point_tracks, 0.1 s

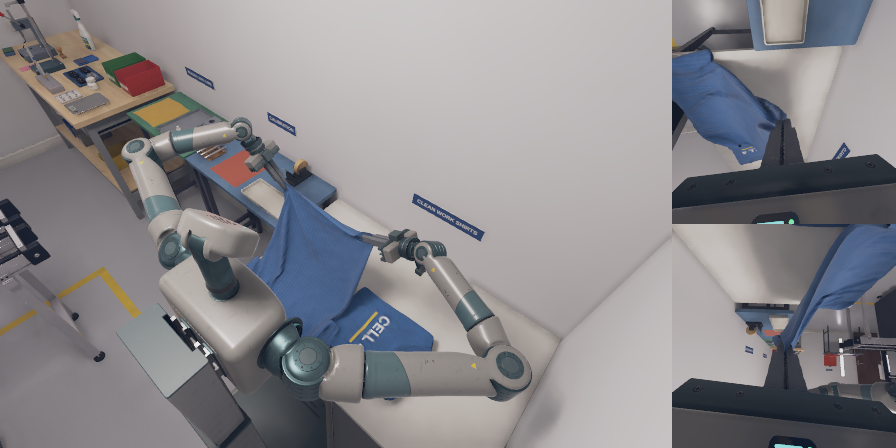R 105 46 1215, -61 -14 78, -75 44 -50, 3. L -198 -151 1397, 50 69 52, 56 -72 41, 3. Base. Camera 1276, 0 -67 -74
0: (392.7, 243.4, 1.121)
1: (368.8, 235.3, 1.220)
2: (364.0, 238.4, 1.209)
10: (264.7, 159.4, 1.334)
11: (285.3, 181.8, 1.402)
12: (281.7, 185.8, 1.392)
base: (0.000, 0.000, 0.000)

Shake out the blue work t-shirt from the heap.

0: (396.0, 245.7, 1.159)
1: (373.1, 237.7, 1.259)
2: (368.9, 239.8, 1.249)
10: (271.4, 163.5, 1.371)
11: (291.0, 184.9, 1.441)
12: (287.9, 188.4, 1.433)
